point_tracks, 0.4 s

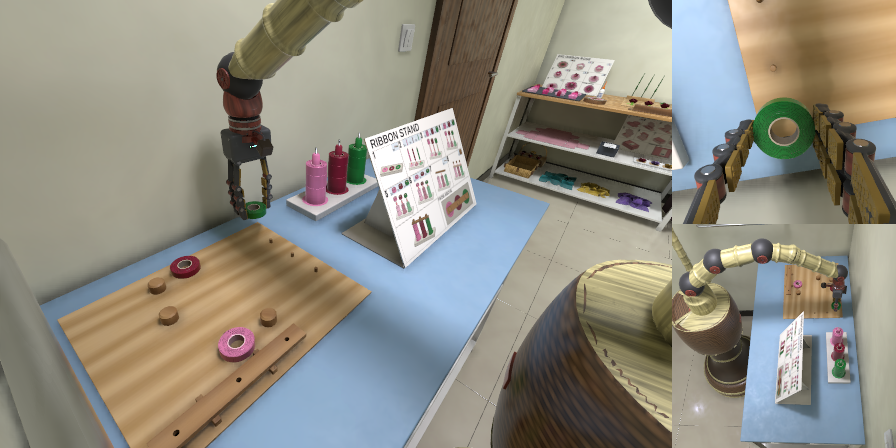R -195 -47 753, -6 83 56, -75 34 -57, 55. Base. Camera 1262, 5 -83 -55
0: (247.5, 154.9, 0.685)
1: (266.3, 198.4, 0.774)
2: (237.8, 208.0, 0.731)
base: (0.000, 0.000, 0.000)

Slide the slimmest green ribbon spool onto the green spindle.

0: (264.3, 112.3, 0.677)
1: (279.8, 161.9, 0.762)
2: (255.4, 168.3, 0.725)
